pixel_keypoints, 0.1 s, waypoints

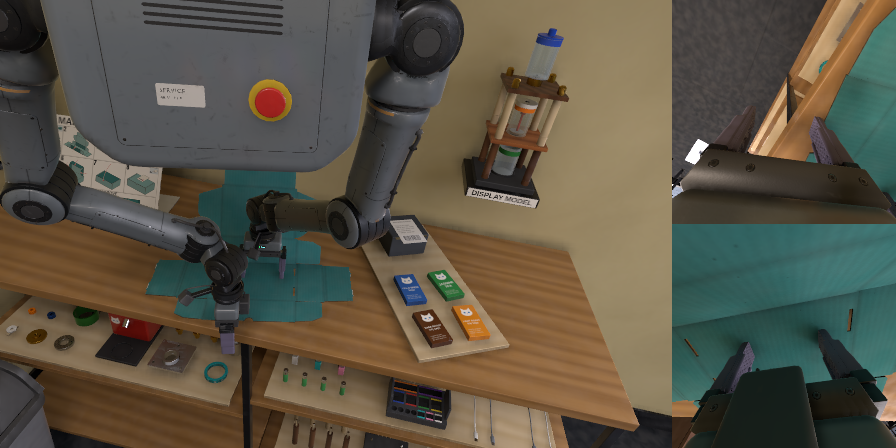R -203 133 1215, -10 82 57, 99 5 11, 93. L -248 257 1028, -10 83 55, -12 -56 82, 76. Base. Camera 836, 10 -82 -57

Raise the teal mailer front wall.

R427523505404573505449575505 L393599515396633513393679515 B500500500
